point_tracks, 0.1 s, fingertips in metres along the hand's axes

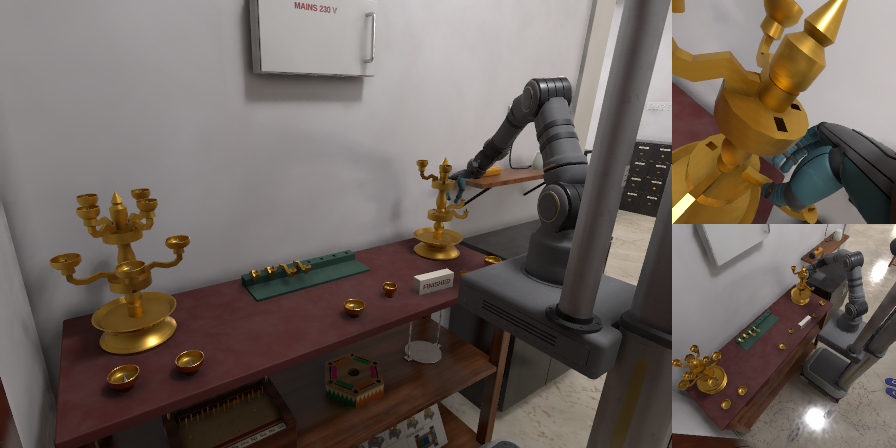R 395 -87 1329, -17 95 25, -54 -31 79, 22, tips 13 22 105, 20 57 105, 5 57 105. Base. Camera 523, 1 -95 -32
0: (460.1, 162.5, 1.299)
1: (456.0, 199.0, 1.312)
2: (446.5, 195.9, 1.345)
3 thumb: (0.013, 0.022, 0.105)
4 index: (0.020, 0.057, 0.105)
5 middle: (0.005, 0.057, 0.105)
base: (0.000, 0.000, 0.000)

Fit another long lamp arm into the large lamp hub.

0: (462.9, 156.9, 1.296)
1: (458.7, 193.5, 1.310)
2: (449.1, 190.5, 1.343)
